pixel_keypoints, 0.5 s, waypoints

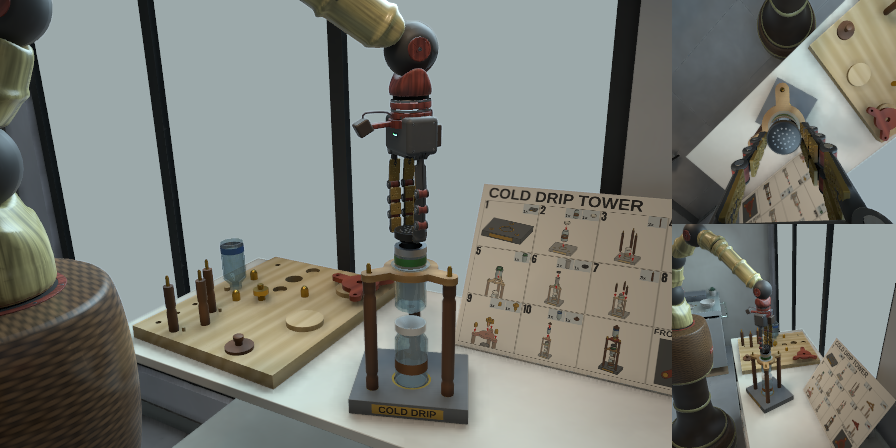R 123 1 947, 4 96 29, -31 -27 91, 52. Base. Camera 1403, -4 -96 -29

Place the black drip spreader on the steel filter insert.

R573405504582519509566503499 B500500500
